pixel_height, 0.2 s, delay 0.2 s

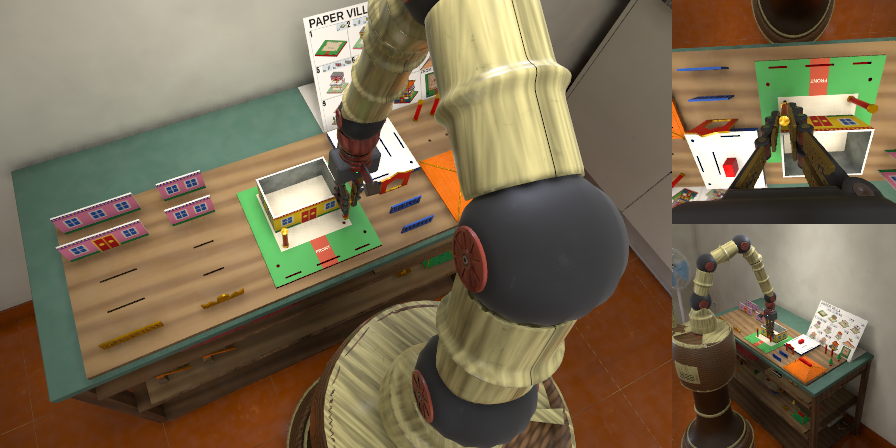R 76 863 521, 0 100 -1, -91 0 -42, 13. Base. Camera 984, 5 88 47, 100 -6 0

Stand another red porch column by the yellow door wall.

R347204105501500500498 B500500500
